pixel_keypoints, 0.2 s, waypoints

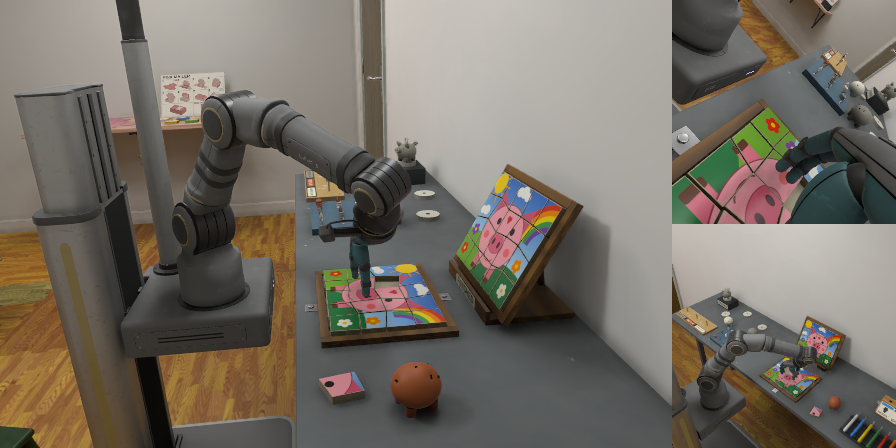R 44 94 852, 4 94 33, -11 -33 94, 56, tips 12 5 105, 20 74 106, 5 73 105. Base. Camera 420, -5 -94 -33

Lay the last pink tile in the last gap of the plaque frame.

R521491452521616450524581459t500498500i500501500m500501500 B500500500
